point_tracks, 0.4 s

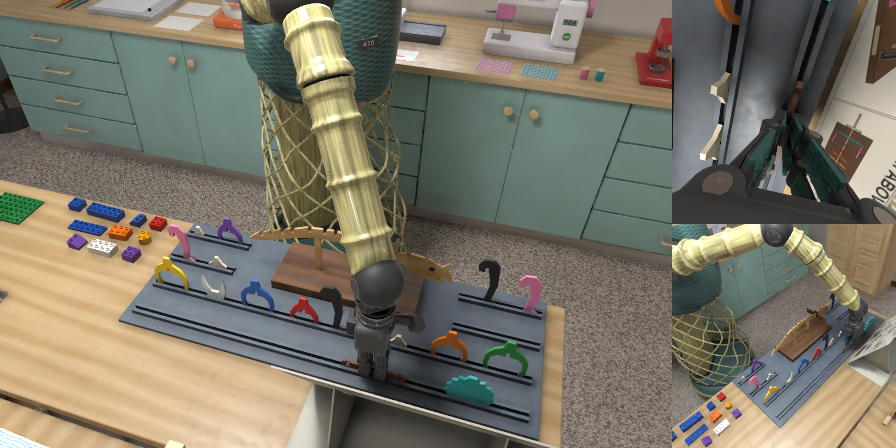R 70 267 1052, 1 76 66, -32 62 -71, 8. Base. Camera 935, -1 -75 -66
0: (374.5, 323.9, 0.974)
1: (374.4, 358.6, 1.062)
2: (370.4, 370.5, 1.042)
base: (0.000, 0.000, 0.000)

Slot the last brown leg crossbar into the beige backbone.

0: (374.6, 321.6, 0.969)
1: (373.9, 358.4, 1.055)
2: (371.0, 366.9, 1.041)
